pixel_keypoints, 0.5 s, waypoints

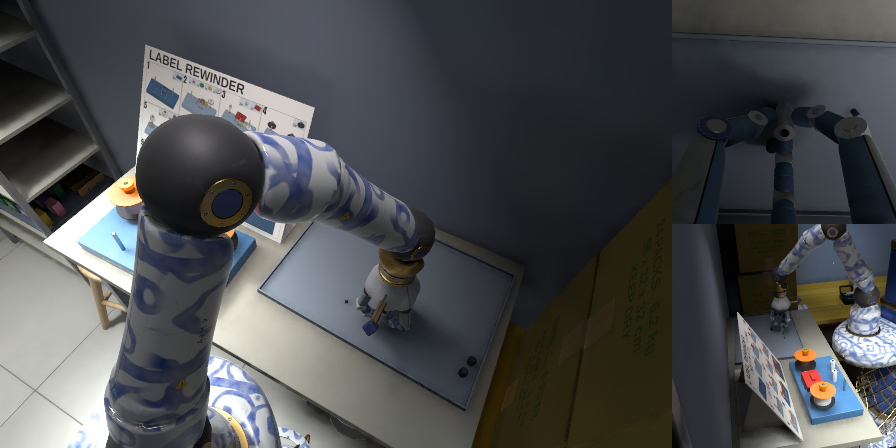R 91 166 778, -3 61 79, -53 -68 50, 16, tips 0 -16 146, 14 9 146, -13 7 147. Camera 756, 4 -61 -79

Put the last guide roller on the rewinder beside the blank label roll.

R557584500551638505544625495t500514493i482489489m519489488
